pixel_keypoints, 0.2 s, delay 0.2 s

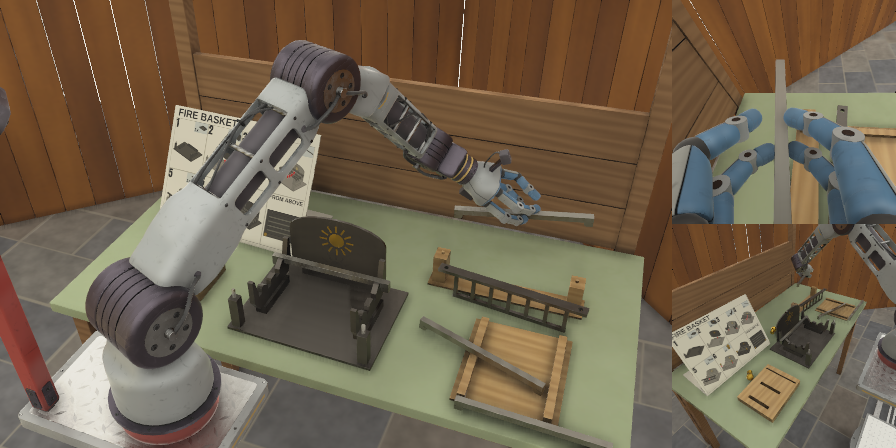R 393 -30 1417, 84 49 22, -21 69 -69, 20, tips 19 -28 146, 18 8 147, -18 10 147, -18 -15 144. Base. Camera 1057, -4 -80 -59

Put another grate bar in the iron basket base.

R588423484637457486635480482t500500500i500500499m500487493r500513495 B500500500
